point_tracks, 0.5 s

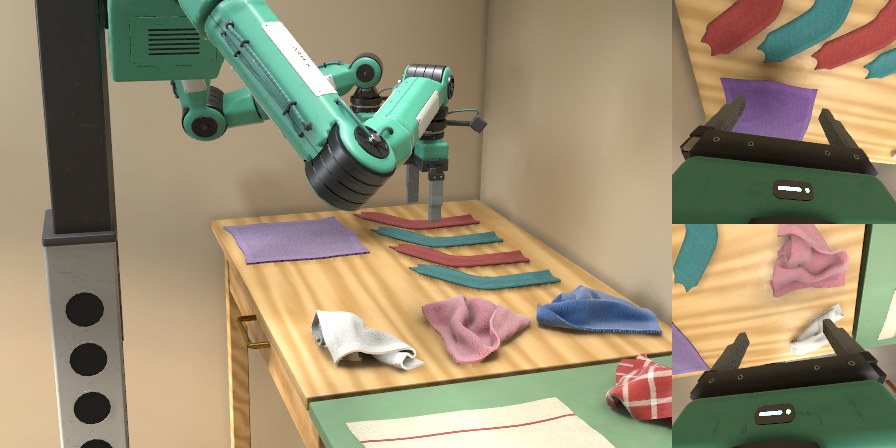R 152 -34 1717, -1 95 30, 24 29 -93, 110. L 65 -134 2201, -1 95 30, 24 29 -93, 110. Base. Camera 846, 0 -95 -30
0: (424.4, 136.2, 1.681)
1: (410.7, 193.8, 1.777)
2: (434.4, 214.3, 1.657)
10: (364.9, 109.7, 2.165)
11: (372.0, 169.8, 2.141)
12: (356.6, 156.2, 2.261)
base: (0.000, 0.000, 0.000)

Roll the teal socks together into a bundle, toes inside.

0: (420.5, 134.2, 1.682)
1: (407.3, 192.1, 1.778)
2: (430.8, 212.2, 1.657)
10: (362.0, 108.8, 2.166)
11: (369.2, 168.9, 2.142)
12: (354.0, 155.4, 2.262)
base: (0.019, -0.013, 0.026)
